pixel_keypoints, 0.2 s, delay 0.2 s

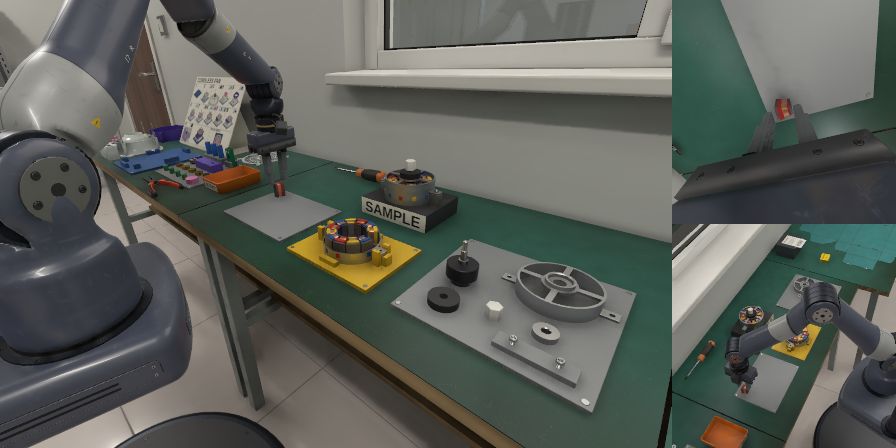R -151 -120 884, 6 89 45, -71 35 -61, 30. Base. Camera 343, -6 -89 -45

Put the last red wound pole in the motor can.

R434362503 B500500500
